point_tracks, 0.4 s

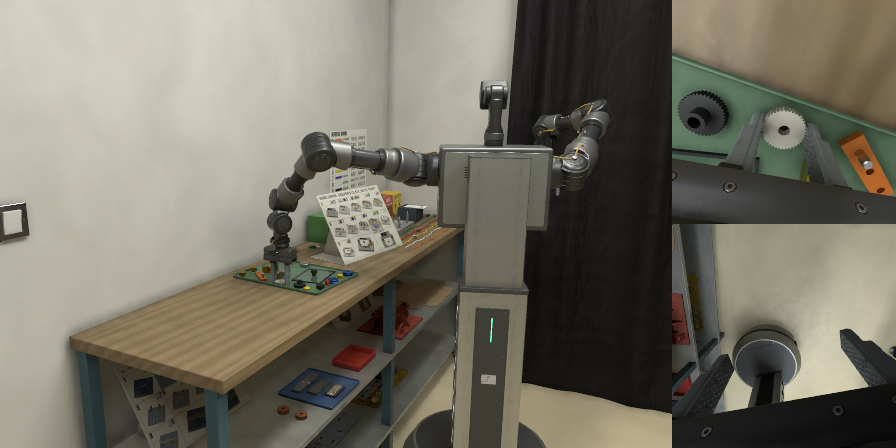R 886 -136 2377, 0 98 20, 99 3 -16, 110. L -195 199 1958, 0 98 20, -90 -9 43, 40. Base. Camera 612, 0 -98 -20
0: (543.7, 163.2, 2.353)
1: (525.8, 190.9, 2.387)
2: (557.6, 191.6, 2.367)
10: (279.1, 246.3, 1.934)
11: (272.6, 278.2, 1.971)
12: (287.2, 280.4, 1.945)
base: (0.000, 0.000, 0.000)

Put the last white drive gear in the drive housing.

0: (543.7, 163.2, 2.353)
1: (525.8, 190.9, 2.387)
2: (557.5, 191.6, 2.367)
10: (279.4, 239.1, 1.933)
11: (274.1, 271.3, 1.968)
12: (286.3, 273.1, 1.946)
